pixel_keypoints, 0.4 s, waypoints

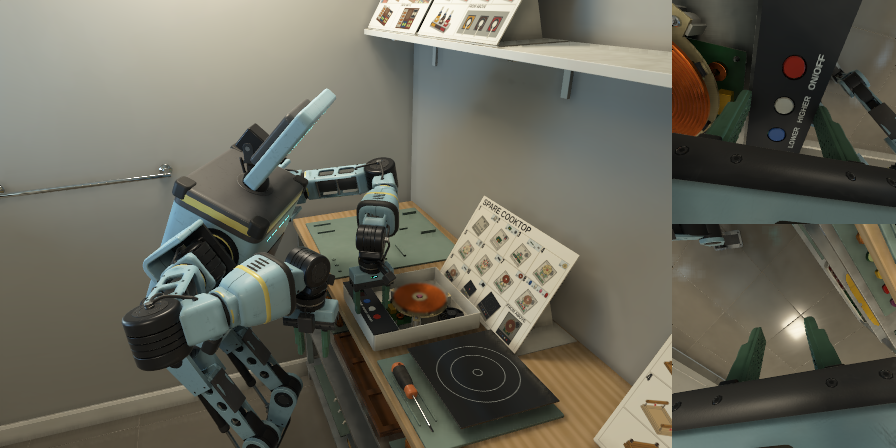R -49 274 1099, 4 90 43, 98 6 -21, 44. L 98 226 1386, 3 91 42, -96 14 -24, 69. Base. Camera 855, -4 -91 -42

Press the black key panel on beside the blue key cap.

R473617500463682500491687501 L534560497521620498547612496 B500500500
